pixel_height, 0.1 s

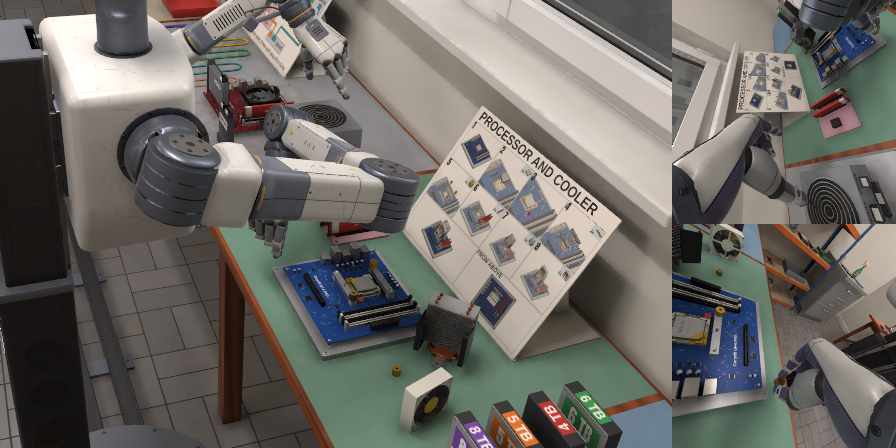R -27 937 1292, -1 100 -1, -18 -1 -98, 2, tips 15 36 124, 16 60 125, 6 45 65, -10 42 58, -22 42 52. L 47 766 1637, 25 94 23, -69 0 73, 65, tips 15 7 124, 15 -101 125, 6 -44 74, -10 -40 66, -21 -39 60. Camera 1008, 5 56 83, 100 -8 0

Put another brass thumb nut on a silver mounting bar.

R283246074500481500498t501507498i501494497m500500500r500499500l500500500 L326083242500500500499t500500500m500500499r500500500l500500500
